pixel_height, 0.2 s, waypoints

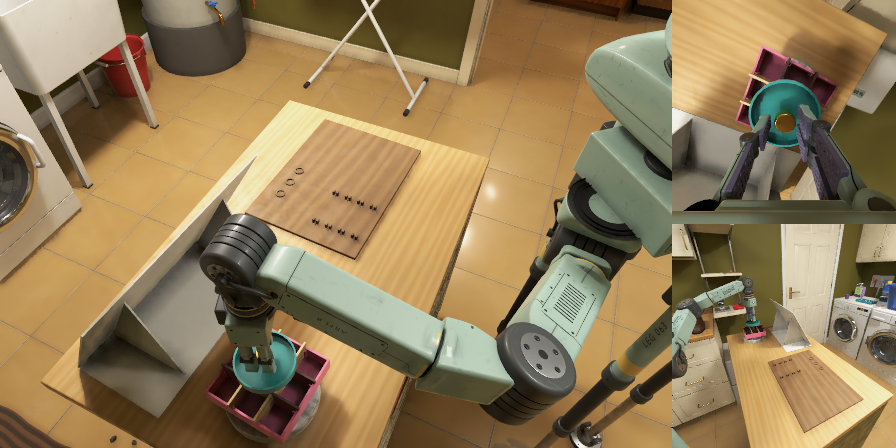R -109 691 334, 0 100 0, -8 0 -100, 34. Base. Camera 861, 0 76 65, 100 0 0

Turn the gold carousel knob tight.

R262349169500483500500 B500500500
